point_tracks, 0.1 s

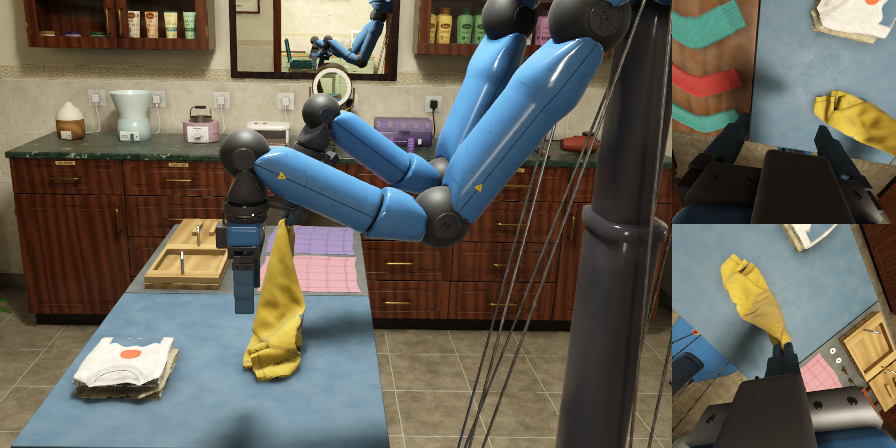R -94 -11 1362, -29 93 23, -88 -36 32, 3. L -140 109 1064, -2 95 30, -2 -30 95, 94. Base. Camera 644, 2 -95 -30
0: (305.4, 161.6, 1.334)
1: (293.6, 219.5, 1.359)
2: (284.0, 215.5, 1.366)
10: (245.5, 219.3, 1.028)
11: (250.7, 277.9, 1.119)
12: (243.2, 306.3, 1.010)
base: (0.000, 0.000, 0.000)

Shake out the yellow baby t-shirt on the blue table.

0: (305.0, 165.5, 1.360)
1: (295.1, 222.4, 1.385)
2: (287.1, 219.2, 1.393)
10: (245.5, 219.2, 1.029)
11: (250.7, 277.9, 1.119)
12: (243.2, 306.3, 1.010)
